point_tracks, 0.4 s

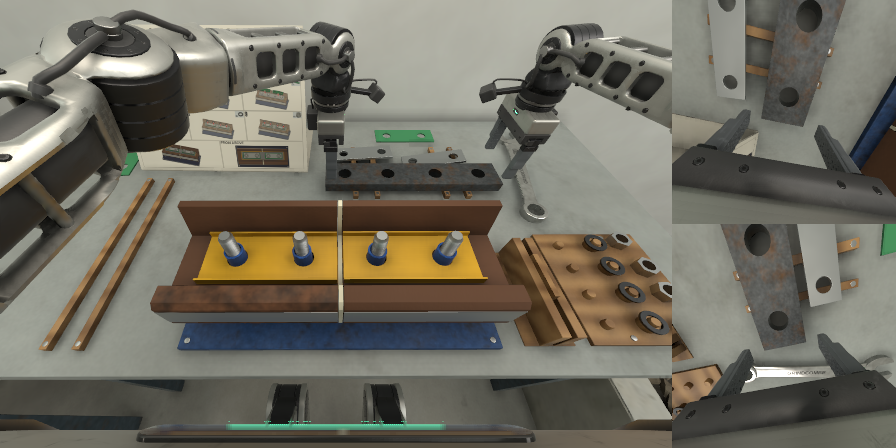R 361 -146 566, 0 61 80, 0 -80 61, 90. L -9 -145 565, 0 61 79, 0 79 -61, 90. Base. Head 0 53. Camera 440, 0 -61 -80
0: (532.1, 103.4, 0.470)
1: (509.4, 173.7, 0.532)
2: (489.8, 141.5, 0.599)
10: (330.2, 103.9, 0.470)
11: (330.7, 174.2, 0.532)
12: (331.4, 142.1, 0.598)
base: (0.000, 0.000, 0.000)
head: (0.000, 0.921)

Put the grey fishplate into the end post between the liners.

0: (530.9, 105.3, 0.473)
1: (508.4, 175.0, 0.535)
2: (489.0, 142.8, 0.602)
10: (330.7, 106.0, 0.473)
11: (331.1, 175.6, 0.535)
12: (331.7, 143.2, 0.601)
